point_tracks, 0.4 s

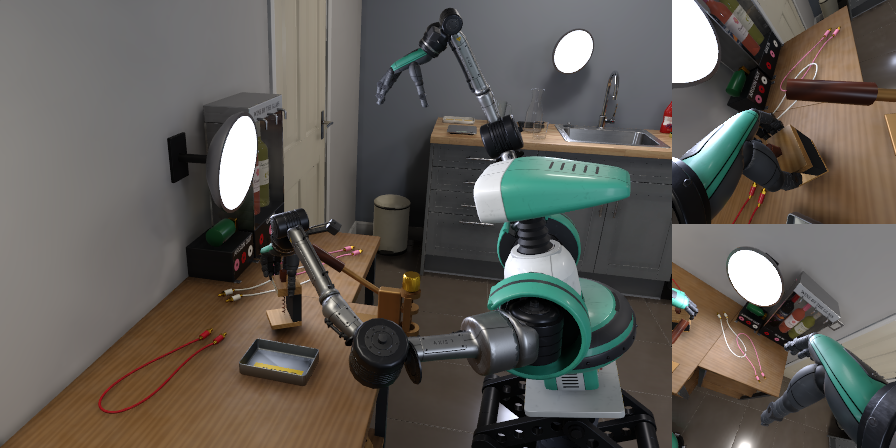R 171 -316 1397, -1 93 37, -94 -14 32, 96, tips 15 -12 123, 21 106 124, 4 106 125, -13 107 122, -28 104 102. L -116 140 1276, -2 93 37, 30 36 -88, 66, tips 16 -6 125, 21 -87 125, 4 -88 125, -12 -88 121, -27 -84 109. Base. Camera 720, 2 -93 -37
0: (404.2, 51.5, 1.353)
1: (423.6, 101.8, 1.378)
2: (379.6, 98.7, 1.415)
3: (0.015, -0.012, 0.123)
4: (0.021, 0.106, 0.124)
5: (0.004, 0.106, 0.125)
6: (-0.013, 0.107, 0.122)
7: (-0.028, 0.104, 0.102)
10: (285.3, 235.6, 1.231)
11: (290.0, 291.1, 1.238)
12: (282.0, 274.3, 1.314)
13: (0.016, -0.006, 0.125)
14: (0.021, -0.087, 0.125)
15: (0.004, -0.088, 0.125)
16: (-0.012, -0.088, 0.121)
17: (-0.027, -0.084, 0.109)
base: (0.000, 0.000, 0.000)

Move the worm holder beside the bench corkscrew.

0: (404.3, 51.3, 1.352)
1: (423.7, 101.6, 1.378)
2: (379.8, 98.5, 1.415)
10: (287.3, 247.7, 1.209)
11: (291.6, 302.5, 1.222)
12: (284.8, 287.8, 1.286)
13: (0.015, -0.035, 0.121)
14: (0.021, -0.071, 0.124)
15: (0.004, -0.078, 0.124)
16: (-0.012, -0.084, 0.121)
